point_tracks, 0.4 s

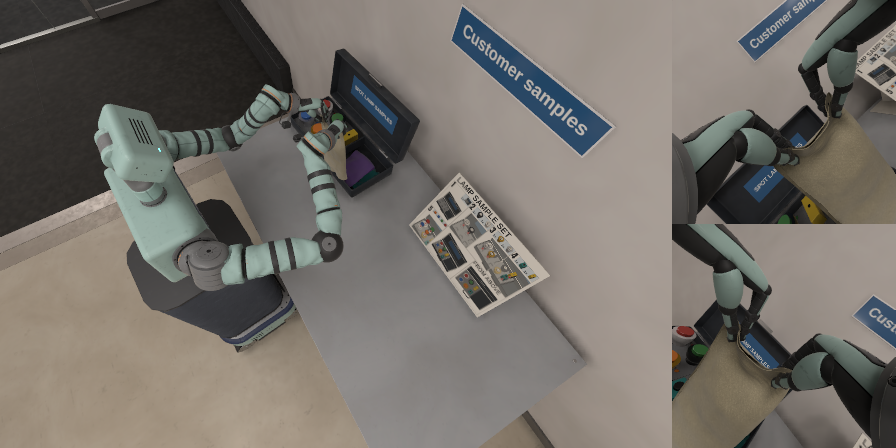R 9 -303 1114, 17 2 98, 58 -81 -8, 0, tips 11 35 105, 14 45 106, 2 42 105. L -40 -364 1143, 46 36 81, -83 50 25, 0, tips 13 -32 106, 18 -41 105, 6 -40 107. Base. Camera 1207, -2 -44 -90
0: (331.1, 122.3, 0.996)
1: (335.9, 136.2, 1.115)
2: (339.3, 131.3, 1.113)
3: (0.011, 0.035, 0.105)
4: (0.014, 0.045, 0.106)
5: (0.002, 0.042, 0.105)
10: (305.3, 94.9, 1.045)
11: (321.3, 120.0, 1.145)
12: (326.0, 116.7, 1.140)
13: (0.013, -0.032, 0.106)
14: (0.018, -0.041, 0.105)
15: (0.006, -0.040, 0.107)
base: (0.000, 0.000, 0.000)

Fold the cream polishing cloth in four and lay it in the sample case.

0: (338.4, 122.3, 1.002)
1: (342.8, 136.1, 1.120)
2: (346.3, 131.3, 1.119)
3: (0.014, 0.056, 0.097)
4: (0.016, 0.030, 0.100)
5: (0.003, 0.037, 0.102)
10: (313.0, 94.5, 1.052)
11: (328.3, 119.7, 1.151)
12: (333.1, 116.5, 1.146)
13: (0.015, -0.056, 0.097)
14: (0.016, -0.028, 0.099)
15: (0.004, -0.032, 0.102)
